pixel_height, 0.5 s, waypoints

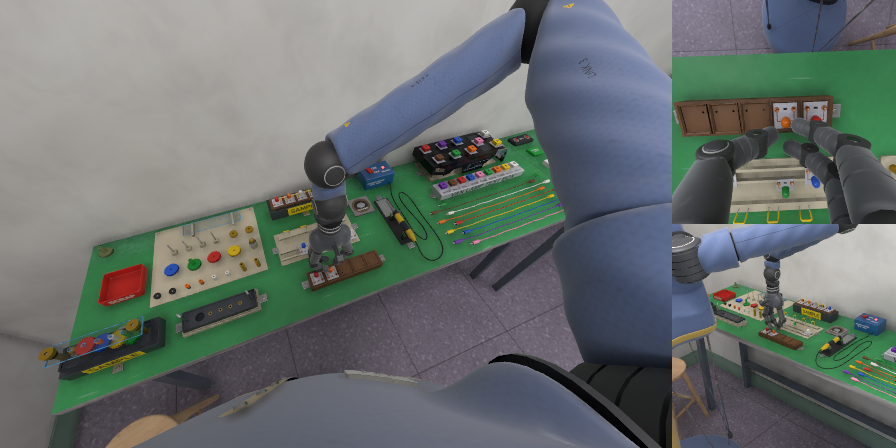R -19 667 370, -2 100 0, -96 -2 -26, 10, tips 0 -18 176, 15 19 178, -15 10 175. Base. Head -5 52. Camera 730, 0 79 61, 100 0 0

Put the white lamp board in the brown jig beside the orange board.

R347221083500489498506t500498500i500500500m500509503 B500500500
